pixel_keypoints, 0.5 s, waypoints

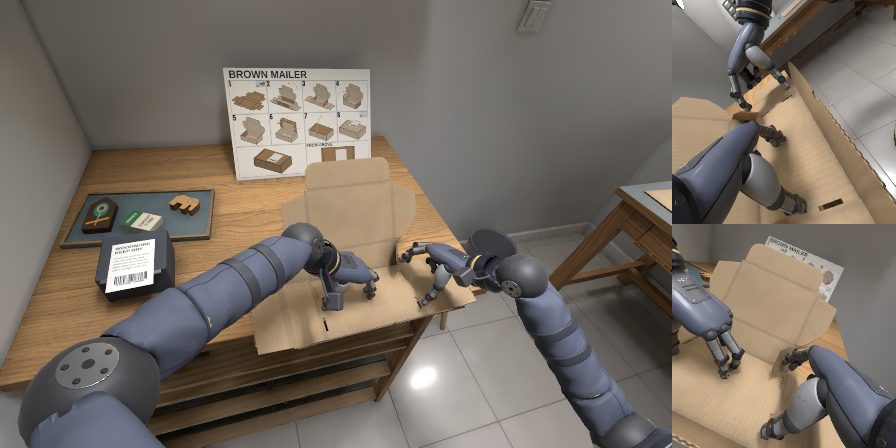R 174 119 706, -44 60 67, -28 -80 53, 88, tips 15 -5 125, 24 99 125, 6 99 125, -10 40 66, -22 39 60. L 24 158 689, -11 70 71, -91 21 -35, 86, tips 15 3 125, 24 -98 126, 6 -98 124, -9 -41 64, -22 -40 58. Base. Camera 1437, 11 -71 -70

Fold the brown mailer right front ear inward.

R653521559632609515597549521t500500500i500499500m500500500r500500501l500500501 L519563511485626505532604510t500501500i500501500m500500501r500500499l500500500 B500500500
